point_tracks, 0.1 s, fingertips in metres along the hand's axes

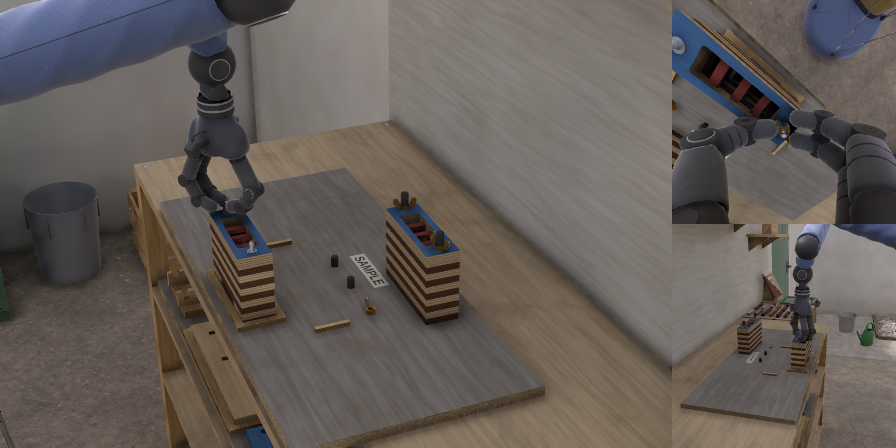R -190 -25 1914, 3 88 47, -85 -23 48, 13, tips 0 -19 158, 15 16 160, -15 18 160. Base. Camera 1025, -3 -88 -47
0: (218.0, 144.1, 1.857)
1: (231.2, 210.4, 1.906)
2: (215.9, 206.1, 1.922)
3 thumb: (0.000, -0.019, 0.158)
4 index: (0.015, 0.016, 0.160)
5 middle: (-0.015, 0.018, 0.160)
base: (0.000, 0.000, 0.000)

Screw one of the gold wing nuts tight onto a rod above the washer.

0: (217.6, 144.4, 1.859)
1: (229.1, 211.1, 1.907)
2: (217.1, 205.9, 1.925)
3 thumb: (0.000, -0.017, 0.157)
4 index: (0.015, 0.015, 0.159)
5 middle: (-0.015, 0.015, 0.159)
